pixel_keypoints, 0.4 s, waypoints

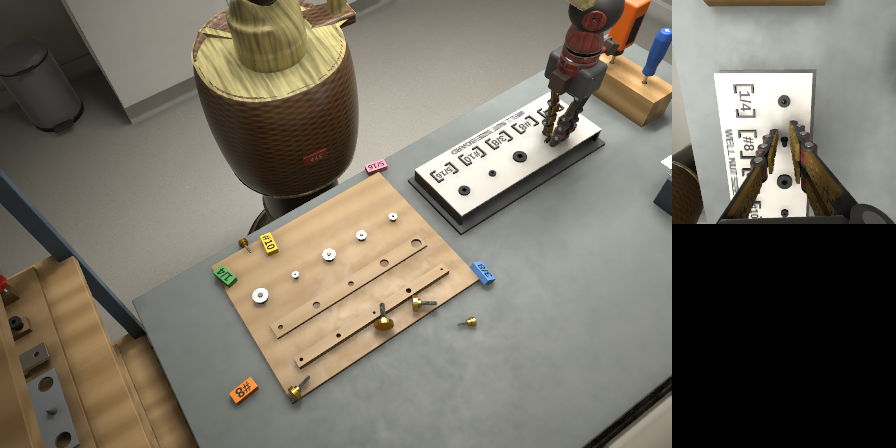R 444 -190 1099, 9 58 81, 57 64 -52, 18. Base. Camera 891, -9 -57 -81

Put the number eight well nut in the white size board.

R732288497711352496722364499 B500500500
